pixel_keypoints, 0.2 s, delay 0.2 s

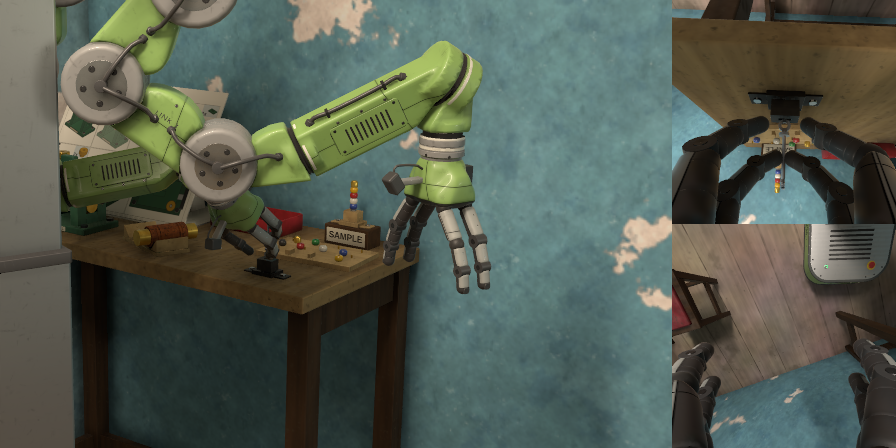R 132 58 1490, -3 97 24, -60 -21 77, 126, tips 18 -74 147, 18 74 147, -18 74 147, -18 -74 147. L -128 33 1964, 37 53 76, -85 -15 51, 28, tips 18 22 146, 18 -22 146, -18 -8 146, -18 8 146. Base. Camera 1395, 3 -97 -24

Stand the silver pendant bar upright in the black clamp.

R602432500 L396482502416534501435540502t500501500i500500500m500505498r500495498 B500500500
